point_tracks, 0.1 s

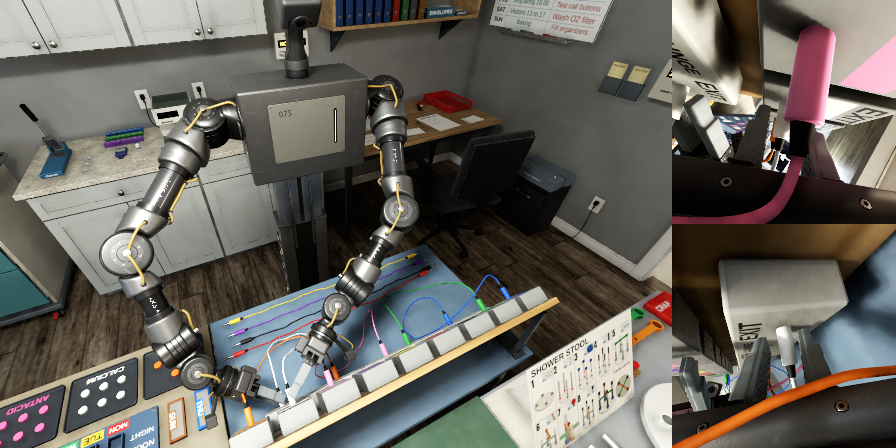R -146 438 789, 85 46 26, -50 52 70, 27. L -96 379 713, -46 77 -45, 14 -43 -89, 27. Base. Camera 944, -1 -77 -64
0: (231.7, 382.5, 0.758)
1: (280.0, 396.8, 0.773)
2: (273.1, 399.2, 0.806)
10: (318.3, 340.8, 0.766)
11: (292.9, 390.9, 0.692)
12: (292.5, 390.0, 0.734)
base: (0.000, 0.000, 0.000)

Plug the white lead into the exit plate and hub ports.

0: (229.7, 380.1, 0.759)
1: (278.1, 394.3, 0.774)
2: (271.3, 396.9, 0.807)
10: (318.4, 337.0, 0.771)
11: (293.2, 386.3, 0.696)
12: (292.8, 385.8, 0.738)
